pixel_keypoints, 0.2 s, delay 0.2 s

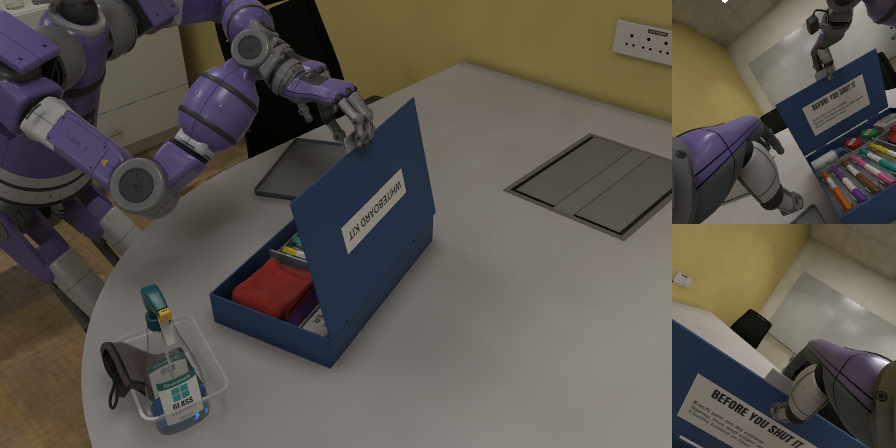R 34 -143 1151, 44 85 29, 73 -16 -66, 26, tips 15 26 125, 21 67 126, 4 67 125, -12 68 122. L -33 -241 1467, 38 91 16, -70 17 69, 42, tips 15 -8 124, 15 -86 126, 6 -44 75, -10 -40 66. Base. Camera 847, -4 -83 -56

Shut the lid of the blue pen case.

R462284531487383527508370524t500500500i500500499m500501500r500500500 L462251500475336498493326502t500499500i500500500m500500500r500500500 B500500500
